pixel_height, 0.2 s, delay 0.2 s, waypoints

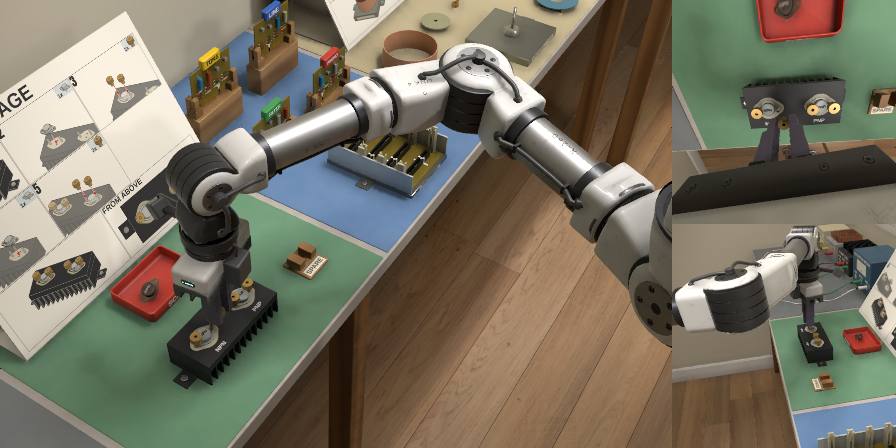R -143 902 746, 0 100 0, 41 0 91, 15. Base. Camera 984, 1 71 71, 100 -1 0

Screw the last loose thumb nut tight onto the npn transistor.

R209310080500453500485 B499500500
